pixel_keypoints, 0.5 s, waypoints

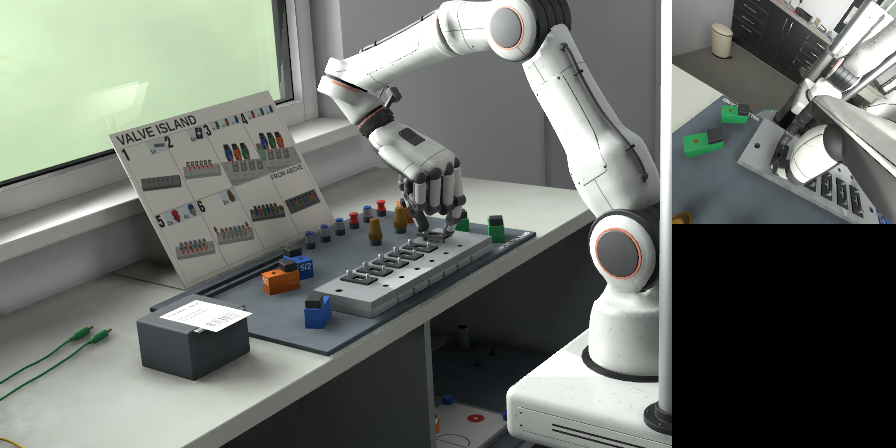R 176 -2 1970, 15 92 36, 79 10 -60, 17, tips 21 39 177, 21 92 178, 9 63 92, -14 59 82, -31 59 74. Base. Camera 656, -8 -95 -29

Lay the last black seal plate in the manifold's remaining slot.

R590403500593498498603499503t500505499i501495499m500500503r500500502l501499502 B500500500
